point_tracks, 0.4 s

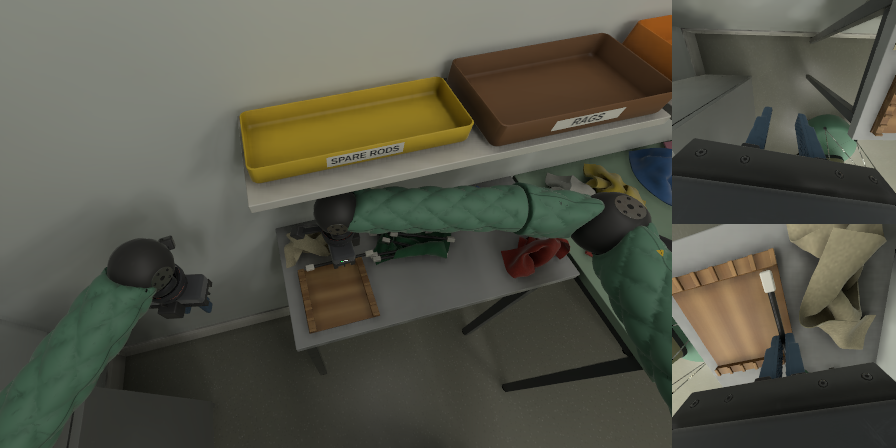R 8 85 766, 3 53 85, -24 -82 52, 6. L -291 174 660, 3 52 85, 100 -5 0, 34. Base. Camera 748, -3 -52 -85
0: (337.0, 233.3, 0.664)
1: (339.6, 262.7, 0.759)
2: (337.0, 253.2, 0.773)
10: (168.8, 285.9, 0.558)
11: (208.9, 305.4, 0.660)
12: (183.3, 306.6, 0.660)
base: (0.000, 0.000, 0.000)

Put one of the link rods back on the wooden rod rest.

0: (326.1, 238.9, 0.670)
1: (329.8, 266.8, 0.766)
2: (327.5, 258.2, 0.779)
10: (168.7, 285.9, 0.558)
11: (208.8, 305.4, 0.660)
12: (183.2, 306.6, 0.660)
